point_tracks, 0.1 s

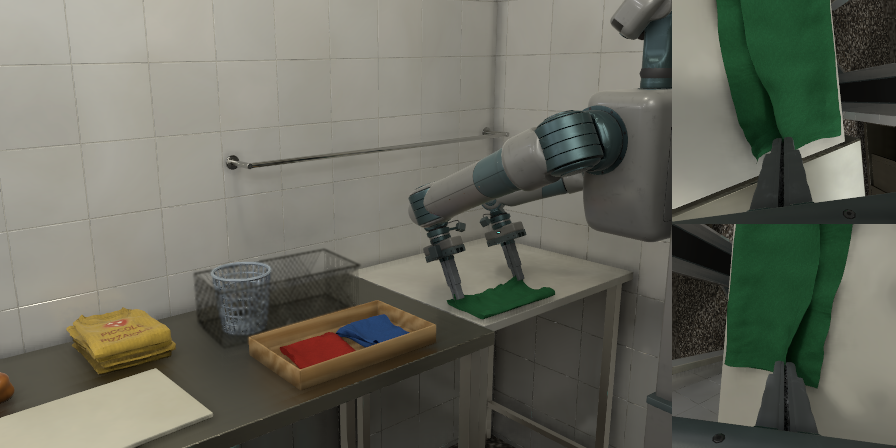R 580 167 2094, 28 95 -13, -51 26 82, 2. L 359 210 1937, 28 95 -13, 51 -26 -82, 2. Base. Camera 710, -2 -97 -24
0: (505.9, 239.6, 2.110)
1: (520.1, 275.1, 2.085)
2: (515.1, 276.4, 2.103)
10: (444.9, 255.3, 1.953)
11: (459.6, 293.8, 1.928)
12: (454.7, 295.1, 1.946)
base: (0.000, 0.000, 0.000)

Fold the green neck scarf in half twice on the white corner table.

0: (504.9, 240.1, 2.114)
1: (519.0, 275.6, 2.089)
2: (514.3, 276.8, 2.106)
10: (443.9, 255.6, 1.957)
11: (458.5, 294.1, 1.933)
12: (453.9, 295.3, 1.950)
